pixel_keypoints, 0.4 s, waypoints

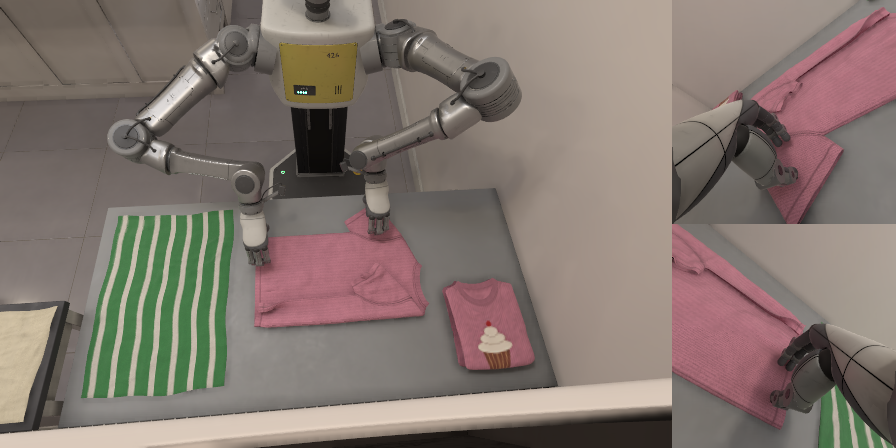R -211 79 1088, -2 49 87, 8 87 -49, 41, tips 14 22 134, 25 79 136, 7 79 135, -11 80 131. L 107 -7 1135, -2 49 87, -19 -85 48, 42, tips 14 -22 134, 25 -80 136, 7 -80 135, -11 -81 131. Base. Camera 1844, 3 -45 -89

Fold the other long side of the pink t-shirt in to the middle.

R421507506428518508427549506t500498500i500502500m500502500r500502500 L534462507527479509536506508t500503500i500498500m500497500r500497500 B500500500
